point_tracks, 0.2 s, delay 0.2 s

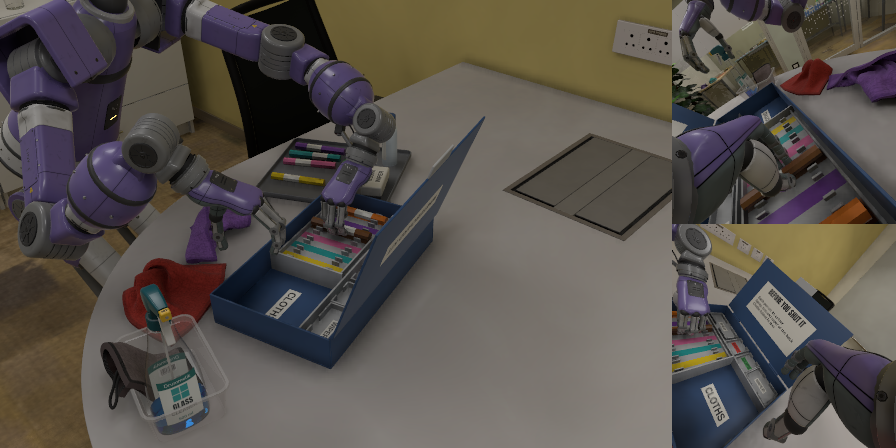R -140 27 1104, 13 83 55, 99 -7 -12, 72, tips 15 3 124, 21 90 126, 4 91 125, -13 91 121. L 0 1 1420, -3 82 57, 57 -46 68, 12, tips 15 -32 125, 21 -59 126, 4 -59 125, -13 -57 122. Base. Camera 847, -4 -83 -56
0: (232.7, 175.5, 1.038)
1: (220.5, 241.9, 1.109)
2: (276.3, 237.9, 1.098)
3: (0.015, 0.003, 0.124)
4: (0.021, 0.090, 0.126)
5: (0.004, 0.091, 0.125)
6: (-0.013, 0.091, 0.121)
10: (336.7, 173.7, 1.351)
11: (339.5, 220.1, 1.431)
12: (330.8, 227.1, 1.409)
13: (0.015, -0.032, 0.125)
14: (0.021, -0.059, 0.126)
15: (0.004, -0.059, 0.125)
16: (-0.013, -0.057, 0.122)
base: (0.000, 0.000, 0.000)

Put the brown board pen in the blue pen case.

0: (232.7, 175.4, 1.038)
1: (220.6, 241.8, 1.109)
2: (276.3, 237.8, 1.098)
5: (0.004, 0.090, 0.125)
10: (337.0, 175.8, 1.354)
11: (338.2, 223.3, 1.430)
12: (332.7, 227.7, 1.416)
13: (0.013, -0.048, 0.120)
14: (0.020, -0.049, 0.123)
15: (0.004, -0.056, 0.124)
16: (-0.012, -0.054, 0.121)
